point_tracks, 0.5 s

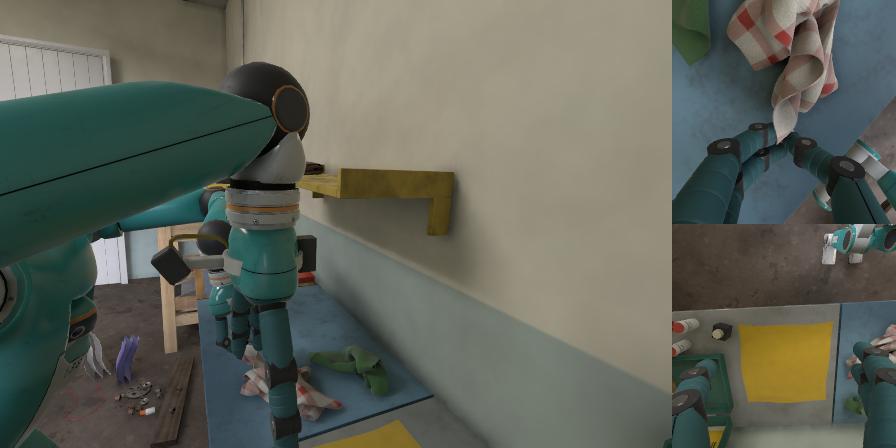R -66 143 299, -4 98 18, -42 -18 89, 126, tips 0 -75 146, 12 74 147, -12 74 147. L -191 255 665, 16 97 18, -54 23 -81, 0, tips 0 7 147, 12 -6 148, -12 -4 147. Base. Camera 427, 4 -98 -18
0: (262.7, 252.4, 0.277)
1: (285.2, 440.5, 0.234)
2: (248.4, 338.7, 0.364)
3: (0.000, -0.075, 0.146)
4: (0.012, 0.074, 0.147)
5: (-0.012, 0.074, 0.147)
10: (228.8, 292.9, 0.644)
11: (237.5, 350.4, 0.657)
12: (245.1, 345.1, 0.673)
13: (0.000, 0.007, 0.147)
14: (0.012, -0.006, 0.148)
15: (-0.012, -0.004, 0.147)
base: (0.000, 0.000, 0.000)

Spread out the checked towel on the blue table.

0: (262.4, 252.3, 0.277)
1: (285.0, 440.4, 0.234)
2: (248.2, 338.7, 0.364)
10: (222.8, 276.6, 0.645)
11: (228.2, 333.0, 0.666)
12: (236.5, 328.3, 0.681)
13: (0.000, -0.012, 0.138)
14: (0.012, 0.006, 0.141)
15: (-0.012, 0.004, 0.142)
